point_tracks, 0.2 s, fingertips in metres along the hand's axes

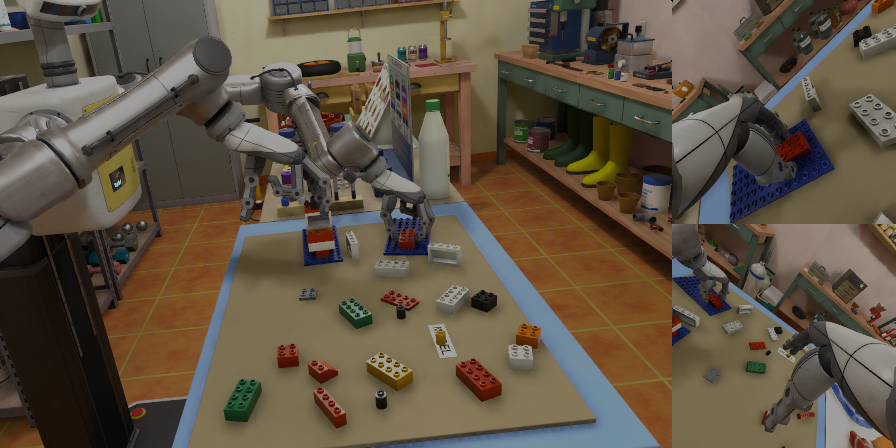R -81 -25 866, 9 92 38, 99 -10 0, 104, tips 9 -10 133, 26 112 135, 7 113 135, -11 43 72. L 155 24 1204, 10 92 38, -98 3 19, 34, tips 14 -25 134, 27 -75 135, 8 -76 135, -11 -46 61. Base. Camera 520, -9 -92 -37
0: (273.0, 132.1, 0.821)
1: (244.1, 211.2, 0.866)
2: (322.3, 203.3, 0.866)
3 thumb: (0.009, -0.010, 0.133)
4 index: (0.026, 0.112, 0.135)
5 middle: (0.007, 0.113, 0.135)
6 ring: (-0.011, 0.043, 0.072)
10: (403.1, 181.7, 1.159)
11: (393.5, 234.1, 1.209)
12: (418.5, 233.5, 1.199)
13 thumb: (0.014, -0.025, 0.134)
14 index: (0.027, -0.075, 0.135)
15 middle: (0.008, -0.076, 0.135)
16 ring: (-0.011, -0.046, 0.061)
base: (0.000, 0.000, 0.000)

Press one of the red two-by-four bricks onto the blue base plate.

0: (273.3, 132.4, 0.821)
1: (244.4, 211.5, 0.866)
2: (322.6, 203.6, 0.866)
10: (403.2, 178.0, 1.157)
11: (390.4, 230.7, 1.209)
12: (421.7, 230.0, 1.196)
13 thumb: (0.013, -0.020, 0.134)
14 index: (0.026, -0.085, 0.135)
15 middle: (0.007, -0.082, 0.135)
16 ring: (-0.011, -0.045, 0.068)
